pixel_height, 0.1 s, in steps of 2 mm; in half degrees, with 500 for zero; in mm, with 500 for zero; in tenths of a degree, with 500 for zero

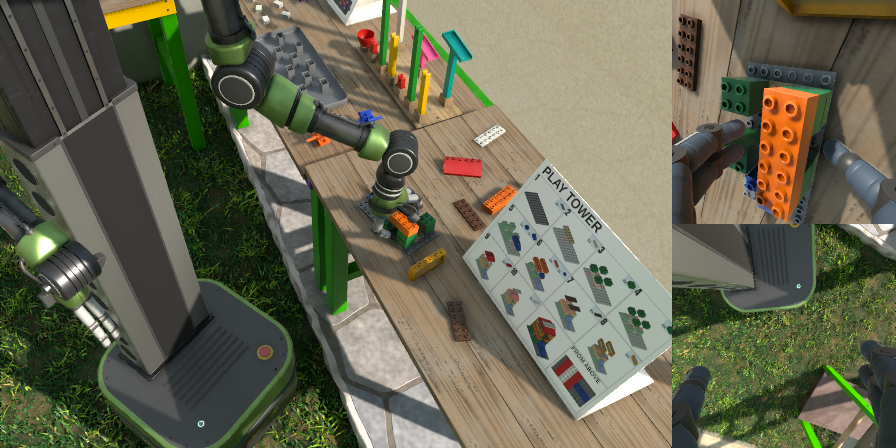R -486 1059 605, 0 100 0, 80 0 -60, 126, tips 0 -75 146, 12 74 147, -12 74 147. L 148 1134 903, 31 92 24, -71 39 -58, 69, tips 0 43 145, 12 -42 147, -12 -43 147. Base. Camera 1942, 0 79 62, 100 0 0

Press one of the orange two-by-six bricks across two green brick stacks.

R084316442i500500500m500500500 L399219404500500500502t500501500i500499500m500499500 B500500500
